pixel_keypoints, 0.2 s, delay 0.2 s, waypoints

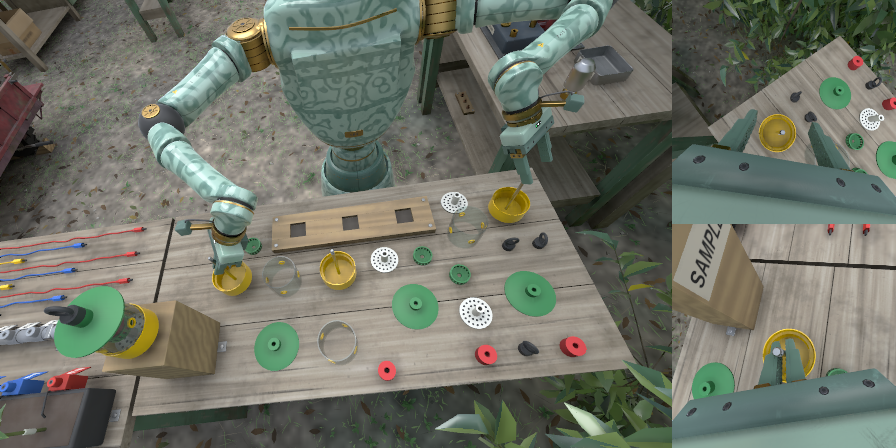R -280 103 729, -40 66 64, -43 -75 51, 7. L 446 -126 681, 50 74 45, -71 65 -28, 72. Base. Camera 1581, -12 -50 -86

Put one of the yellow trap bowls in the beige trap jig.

R388426459399494474395487470 L686343501687433500709396500 B500500500
